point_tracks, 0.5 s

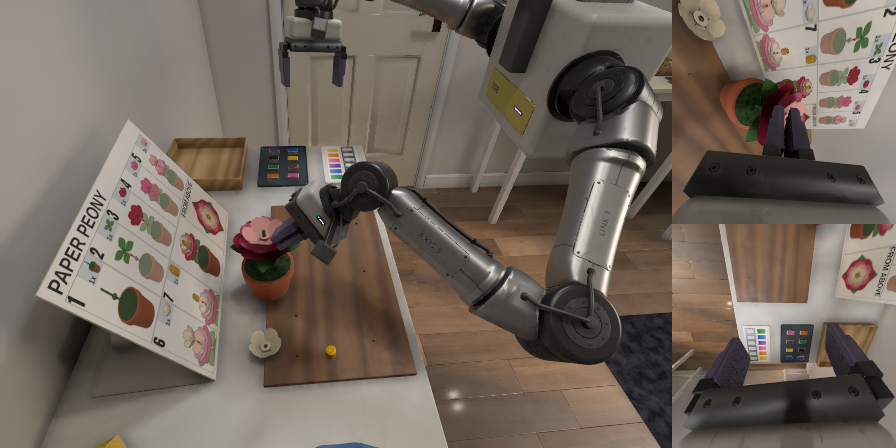R -47 -283 722, -6 85 52, -95 12 -30, 94. L -89 21 620, -81 45 38, -57 -75 -32, 5. Camera 1441, 4 -73 -68
0: (313.0, 6.5, 0.660)
1: (338.7, 77.8, 0.740)
2: (282.1, 77.6, 0.705)
10: (340.3, 201.4, 0.574)
11: (277.3, 229.8, 0.616)
12: (286.7, 241.1, 0.624)

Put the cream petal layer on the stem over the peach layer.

0: (313.0, 6.5, 0.660)
1: (338.7, 77.8, 0.739)
2: (282.1, 77.7, 0.705)
10: (355.2, 232.4, 0.535)
11: (287.4, 254.5, 0.585)
12: (298.1, 269.7, 0.592)
